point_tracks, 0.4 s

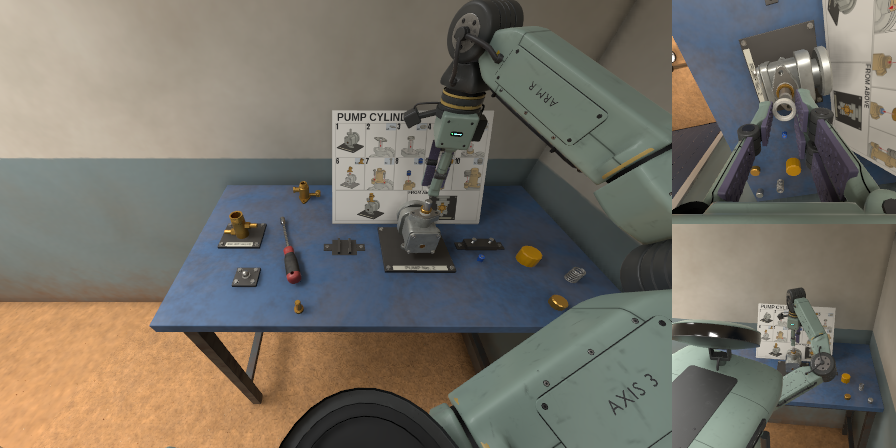R 201 -83 508, 0 73 68, 23 -67 71, 22. Base. Camera 494, 0 -73 -69
0: (452.7, 123.3, 0.426)
1: (434.3, 188.1, 0.493)
2: (433.2, 176.8, 0.523)
base: (0.000, 0.000, 0.000)

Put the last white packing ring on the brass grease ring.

0: (447.4, 139.8, 0.448)
1: (430.3, 198.9, 0.517)
2: (429.6, 188.9, 0.543)
